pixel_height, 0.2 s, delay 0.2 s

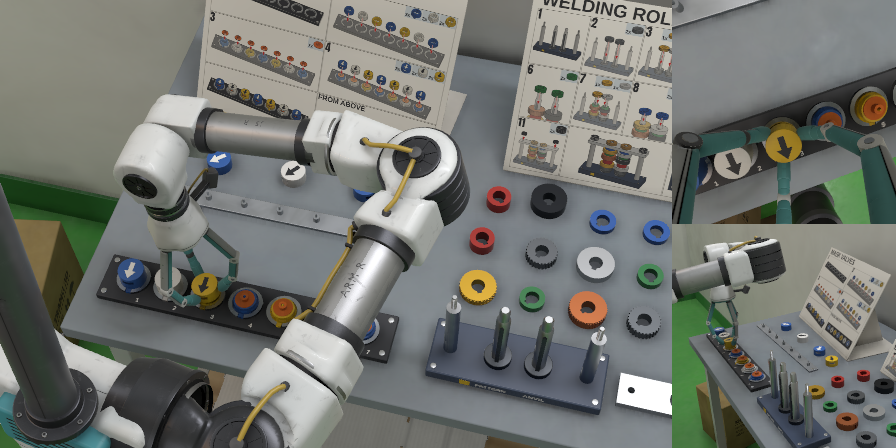R -255 1426 851, 10 99 -3, 44 -7 -89, 33, tips 0 -23 198, 19 11 199, -20 11 199. Base. Camera 1468, -4 83 56, 100 4 0

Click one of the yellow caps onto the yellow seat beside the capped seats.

R205286039503500512485t500514496i479488492m522489492 B500500500
